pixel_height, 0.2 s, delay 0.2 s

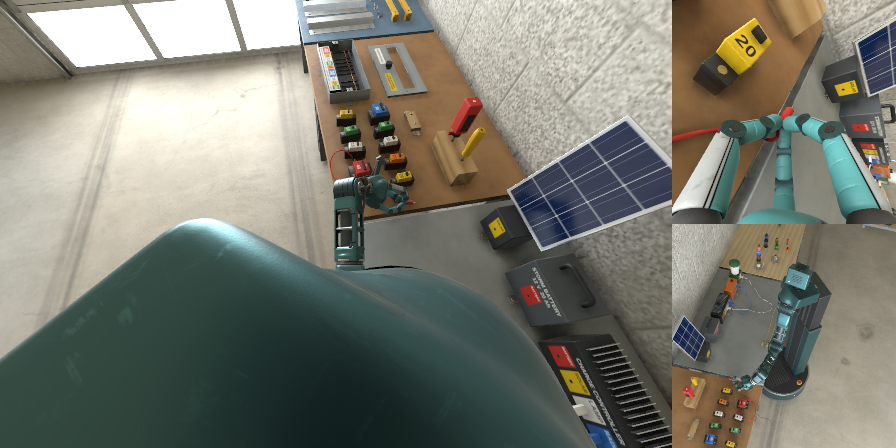R 208 676 406, 85 53 1, 28 -43 -86, 3, tips 0 -11 152, 7 4 150, -9 5 152. Base. Head 41 64. Camera 720, 0 90 44, 100 0 0

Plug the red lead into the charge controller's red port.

R400191091500499497497t500505498i497499499m507496496 B500500500
